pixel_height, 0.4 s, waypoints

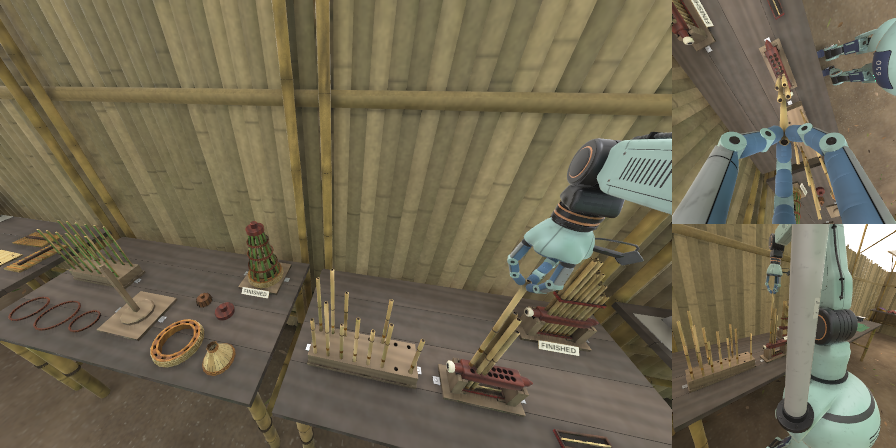R 410 366 326, -2 100 -1, -91 -2 -42, 6, tips 0 -10 145, 9 5 146, -11 6 146. Base. Head 11 34. Camera 854, 0 56 83, 100 0 0

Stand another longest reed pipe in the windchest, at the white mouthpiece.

R527283481500500500501t500517490i477489484m522489485
